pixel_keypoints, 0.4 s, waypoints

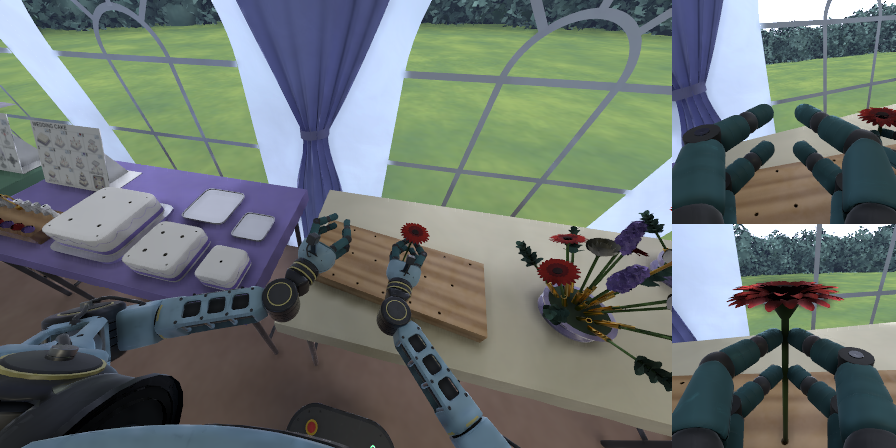R 213 65 651, 38 -65 66, 92 29 -25, 2, tips 18 -8 131, 19 10 131, -19 10 131, -19 -8 131. L 8 4 558, 51 -65 56, 86 44 -26, 16, tips 19 16 131, 19 -16 131, -19 -16 131, -19 16 132. Base. Camera 683, 0 -69 -72

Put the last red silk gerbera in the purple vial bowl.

R593664298597583286603586287t500504499i500494498m500497498r500506498 L475555499t500500500i500500500m500500500r500500500
